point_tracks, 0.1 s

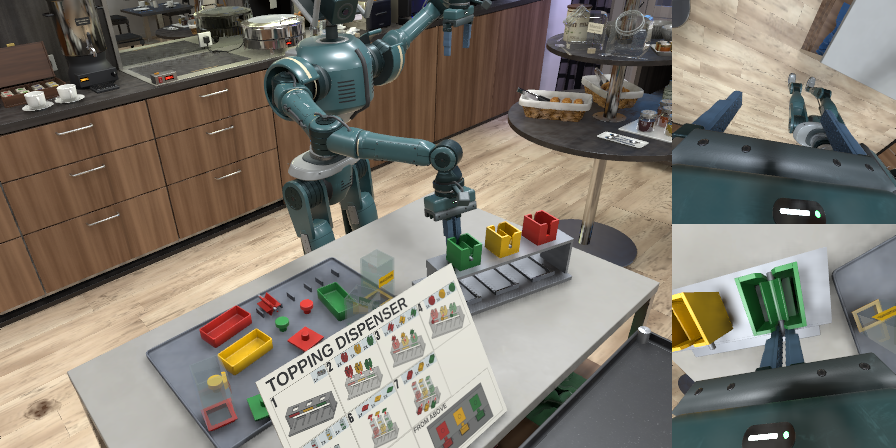R 274 42 1259, 15 92 36, -91 27 -32, 6. L 386 -562 1718, 6 86 50, -64 42 -64, 110. Base. Camera 831, -6 -86 -50
0: (448.3, 192.4, 1.216)
1: (456.8, 239.2, 1.263)
2: (447.4, 242.3, 1.255)
10: (458.0, 6.8, 1.658)
11: (445.5, 51.1, 1.677)
12: (465.8, 42.7, 1.760)
base: (0.000, 0.000, 0.000)

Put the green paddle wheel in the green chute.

0: (448.3, 192.4, 1.216)
1: (459.3, 238.3, 1.265)
2: (444.8, 243.2, 1.252)
10: (458.0, 6.7, 1.658)
11: (445.5, 51.1, 1.676)
12: (465.8, 42.6, 1.760)
